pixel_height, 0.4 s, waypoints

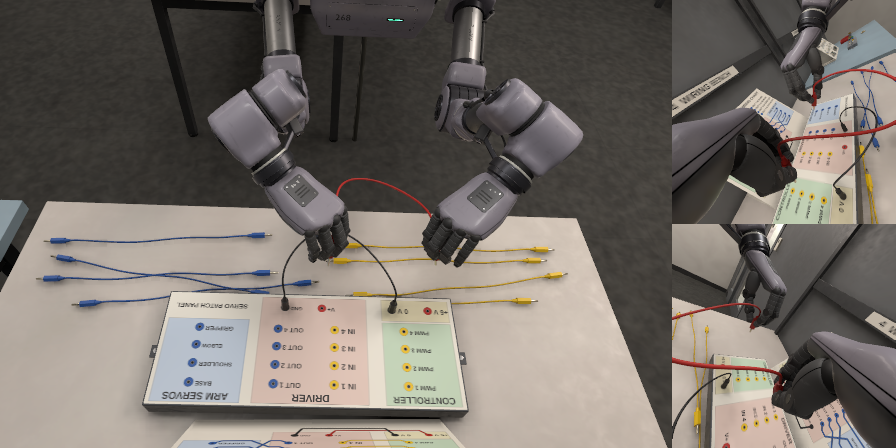R 17 585 410, 21 97 -14, 75 -25 -61, 4, tips 15 34 125, 21 55 125, 5 52 125, -11 48 121, -29 50 109. L 183 585 410, -21 97 -14, 76 25 60, 5, tips 16 -35 124, 21 -56 125, 5 -54 126, -11 -50 121, -29 -51 110. Base. Camera 839, 3 79 61, 100 -4 0

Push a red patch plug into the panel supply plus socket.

R330242254500500500496t503517494i499487495m500497499r500500500l500500500 L436245254500500500495t502484495i499508497m500508496r500499500l500500500 B526492500
